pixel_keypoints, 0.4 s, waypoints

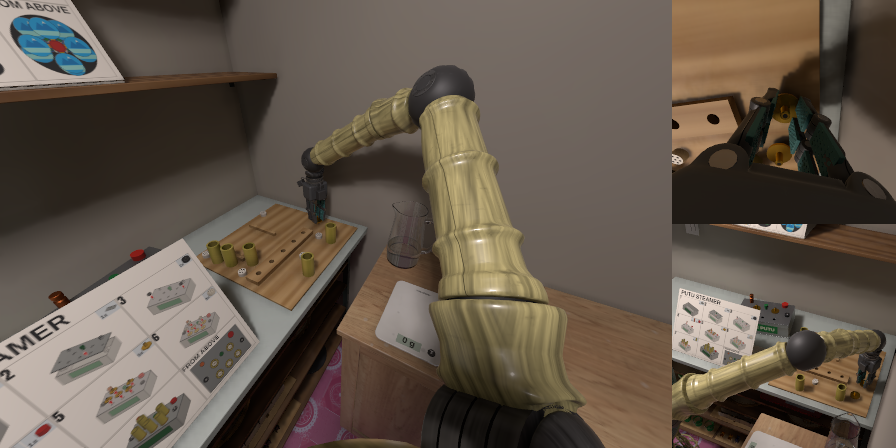R -78 -34 987, 0 83 56, 80 -34 50, 26. Base. Camera 573, 0 -83 -56

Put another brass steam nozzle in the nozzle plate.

R478446500478488506481485493 B500500500
